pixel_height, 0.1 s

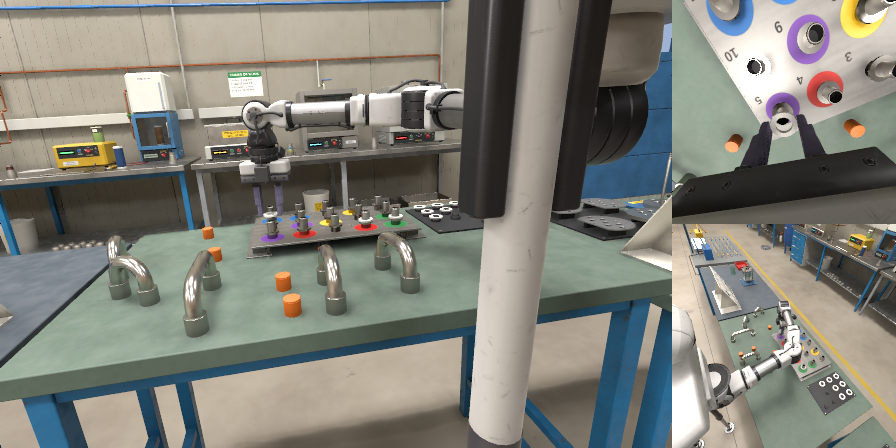R -174 213 861, 0 100 0, 100 0 -5, 35. Base. Camera 313, -2 29 96, 100 6 0

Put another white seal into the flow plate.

R268210099500500500490 B500500500
